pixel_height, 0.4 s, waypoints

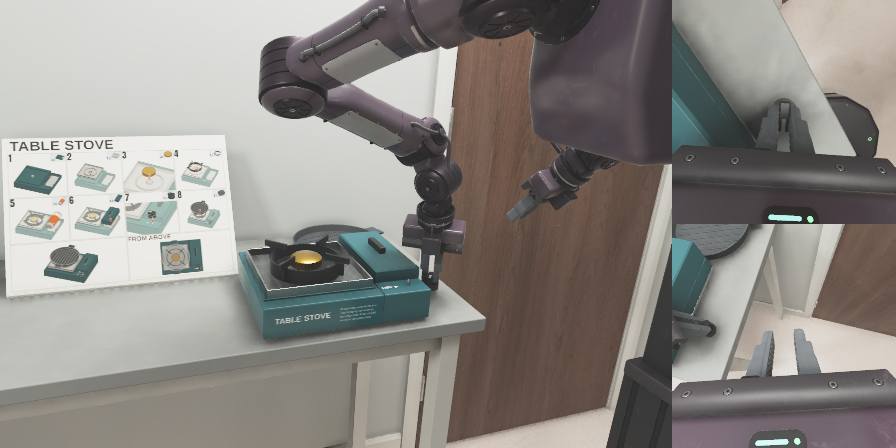R 376 319 1031, -40 77 50, 78 0 62, 22. L 203 434 978, 7 97 23, 96 0 -29, 11. Base. Camera 476, 1 33 95, 100 -4 0

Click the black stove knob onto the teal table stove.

R518213158 L429233136500554500489 B500500500
